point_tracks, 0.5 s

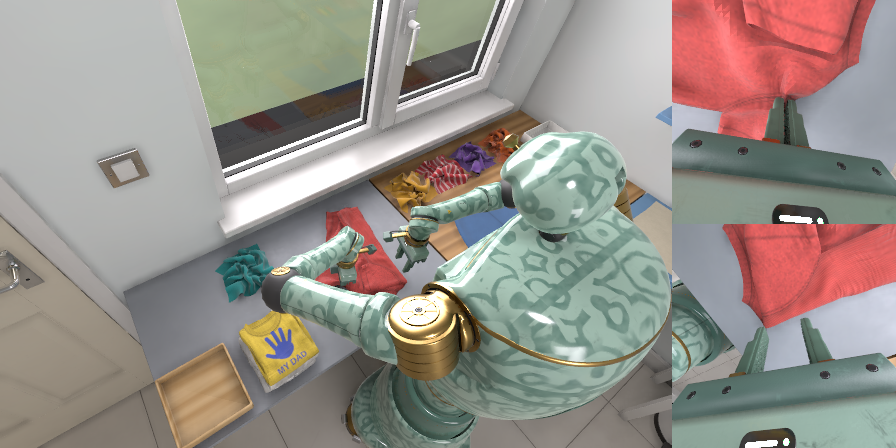R 211 120 1140, -14 63 76, -32 -76 57, 42. L 22 181 1155, -5 62 78, 18 78 -60, 3. Base. Camera 1049, 5 -61 -79
0: (413.5, 238.3, 1.048)
1: (406.1, 269.3, 1.122)
2: (397.6, 253.1, 1.158)
10: (344.6, 259.3, 1.061)
11: (342.7, 282.8, 1.148)
12: (341.2, 276.4, 1.162)
base: (0.000, 0.000, 0.000)

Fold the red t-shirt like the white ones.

0: (409.3, 248.6, 1.076)
1: (403.5, 278.0, 1.150)
2: (393.9, 262.4, 1.184)
10: (344.6, 259.3, 1.061)
11: (342.5, 282.4, 1.149)
12: (341.3, 276.9, 1.161)
